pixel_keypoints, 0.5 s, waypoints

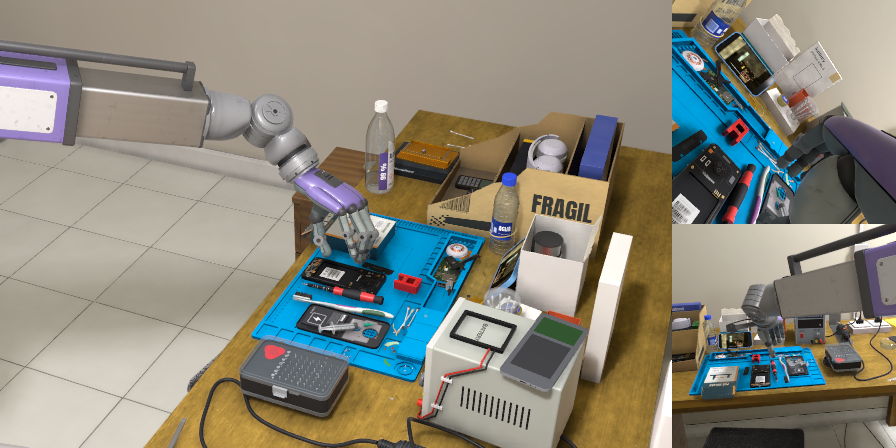R 14 40 1402, 5 95 30, 92 7 -38, 47, tips 15 17 122, 21 78 123, 4 79 123, -12 80 119, -28 80 107. Camera 881, 0 -84 -54

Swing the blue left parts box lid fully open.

R508447489492559486532564486t500499500i500500500m500500500r500500500l500500500
